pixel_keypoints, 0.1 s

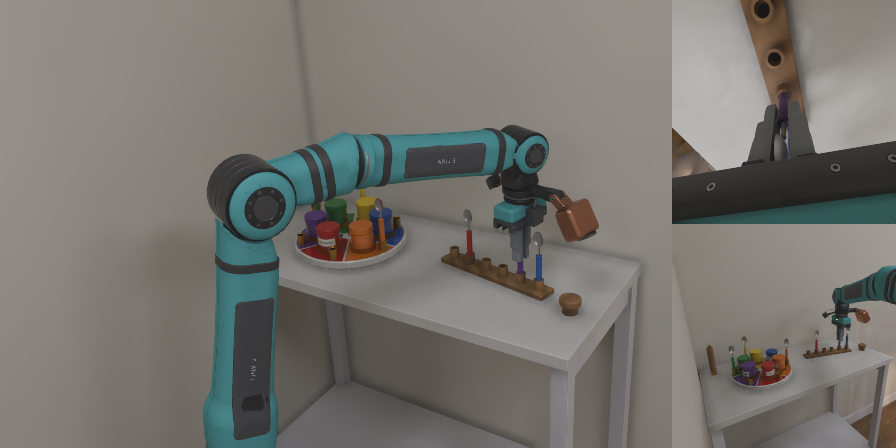R 375 60 1561, 10 90 42, 76 -35 55, 10. Base. Camera 1690, -11 -90 -42

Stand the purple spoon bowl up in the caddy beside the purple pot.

R682453496679536498685530495
